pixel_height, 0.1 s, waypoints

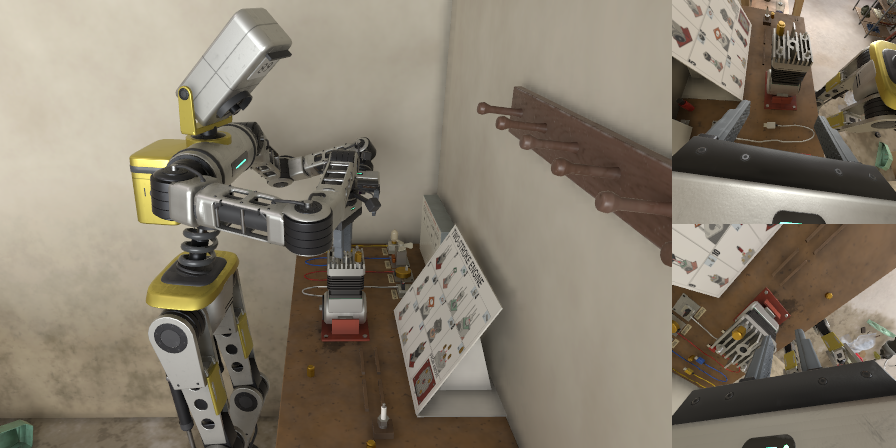R 20 563 1203, 0 100 0, -44 0 -90, 31. L 62 579 1504, -12 64 -76, -99 0 16, 90. Base. Camera 830, 0 38 92, 100 -1 0

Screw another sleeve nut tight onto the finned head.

R329269236500430500500 L355209250500499500500 B500500500
